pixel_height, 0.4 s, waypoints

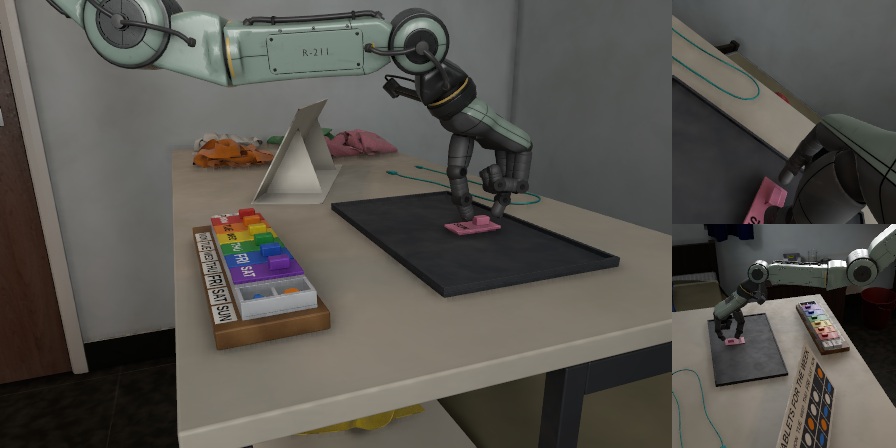R 211 190 696, 0 100 0, 95 0 30, 16, tips 19 32 148, 20 82 151, 8 52 89, -14 49 80. Base. Camera 230, -1 29 96, 100 3 0

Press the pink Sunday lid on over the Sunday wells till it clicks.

R482212031500500500499t500500500i500500500m500500500r500500500 B500500500
